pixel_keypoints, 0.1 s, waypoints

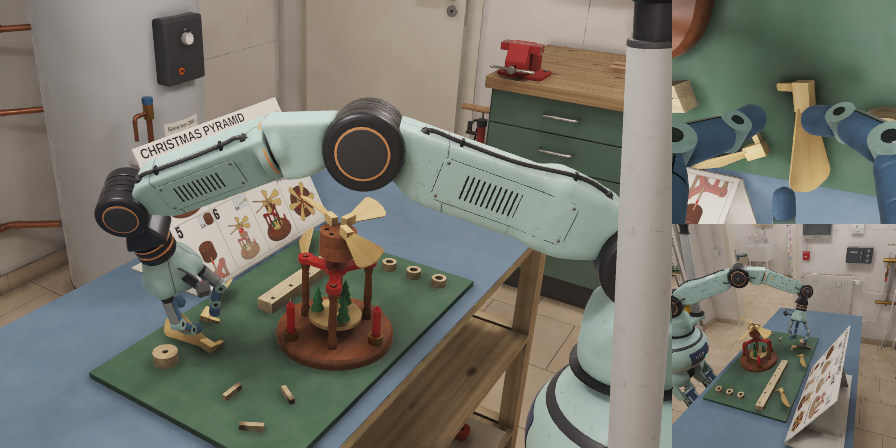R -218 146 1179, 29 70 65, -92 40 -2, 52, tips 0 -21 147, 18 11 146, -52 30 147. Base. Camera 738, 2 -90 -44

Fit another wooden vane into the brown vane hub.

R324580504379633506337667503t500500500i500500500m500500500 B500500500
